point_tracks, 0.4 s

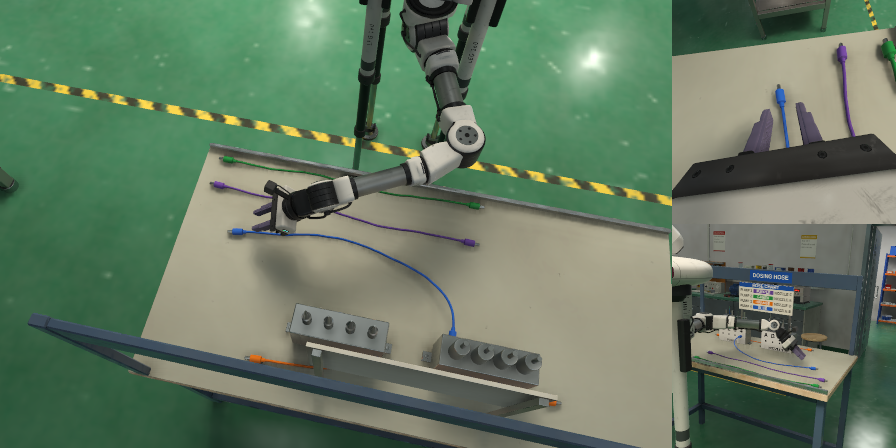R -200 -9 1339, -76 24 61, 3 -92 40, 34. Base. Camera 2149, 1 -41 -91
0: (290.2, 207.2, 1.266)
1: (256.4, 228.9, 1.328)
2: (258.2, 209.9, 1.350)
base: (0.000, 0.000, 0.000)

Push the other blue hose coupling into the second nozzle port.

0: (287.6, 206.6, 1.267)
1: (253.8, 227.8, 1.330)
2: (256.1, 208.8, 1.351)
